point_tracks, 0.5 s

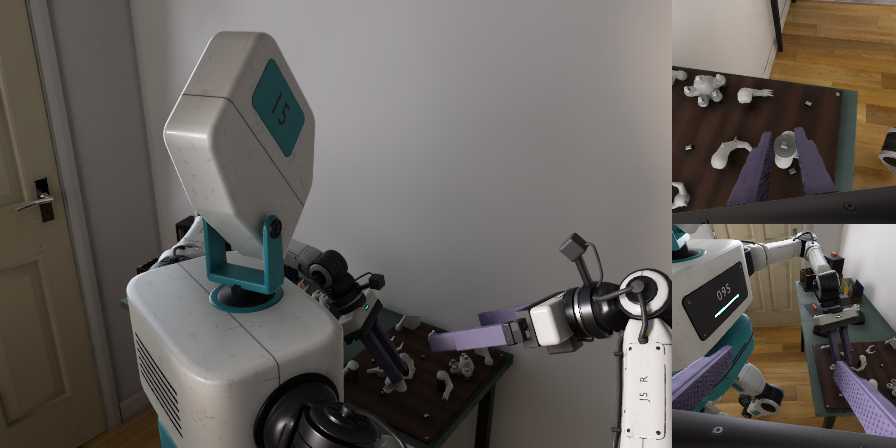R 187 155 857, -70 25 67, 67 -10 73, 128. L 126 304 1218, 55 83 12, -33 35 -88, 27. Camera 1533, -1 -93 -37
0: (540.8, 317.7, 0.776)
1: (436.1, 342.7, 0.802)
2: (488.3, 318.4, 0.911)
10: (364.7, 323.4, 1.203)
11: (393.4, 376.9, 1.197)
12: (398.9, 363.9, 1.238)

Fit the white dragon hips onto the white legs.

0: (540.9, 317.7, 0.776)
1: (436.2, 342.7, 0.802)
2: (488.4, 318.4, 0.911)
10: (369.2, 301.6, 1.201)
11: (400.8, 349.5, 1.213)
12: (402.0, 344.1, 1.231)
